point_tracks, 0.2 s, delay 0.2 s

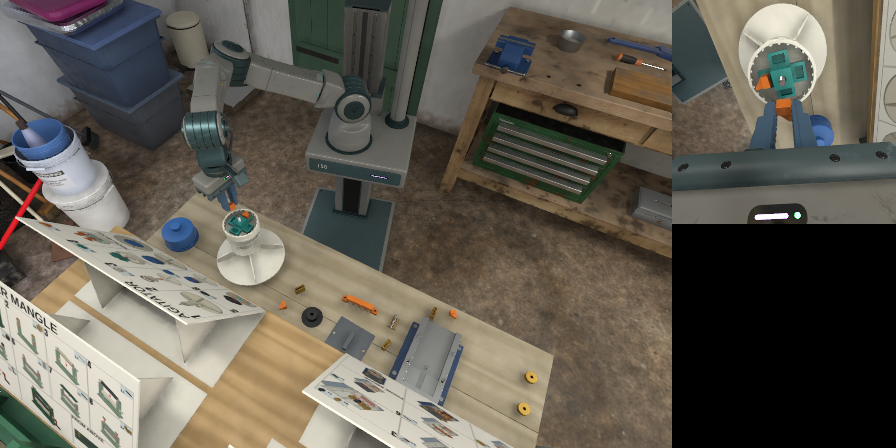R -260 -52 908, -2 59 81, -60 64 -48, 15. Camera 956, 2 -59 -81
0: (216.8, 166.8, 0.811)
1: (233.9, 197.5, 0.916)
2: (223.2, 206.3, 0.899)

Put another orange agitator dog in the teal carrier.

0: (217.0, 175.5, 0.835)
1: (230.8, 206.2, 0.937)
2: (225.7, 211.6, 0.926)
